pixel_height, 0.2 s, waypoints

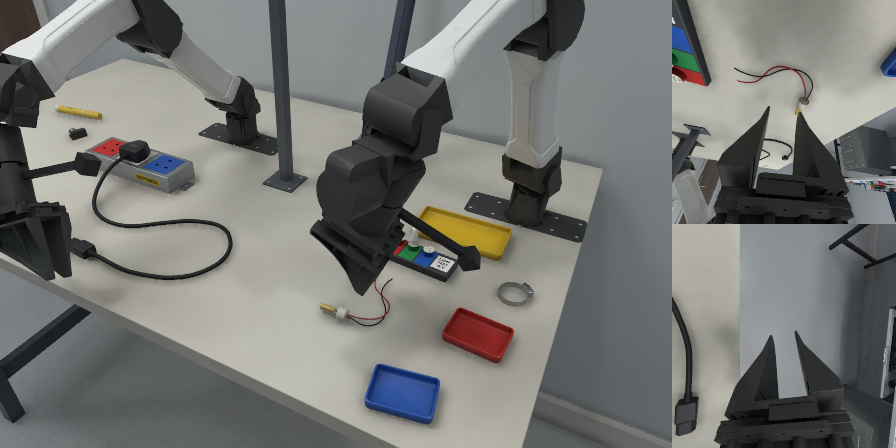R -351 459 530, 23 77 -59, -20 -56 -80, 28. L 45 494 552, -34 92 21, -45 3 -89, 36. Camera 550, 0 59 81, 100 0 0

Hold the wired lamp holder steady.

R056268091 L359286053499498501500
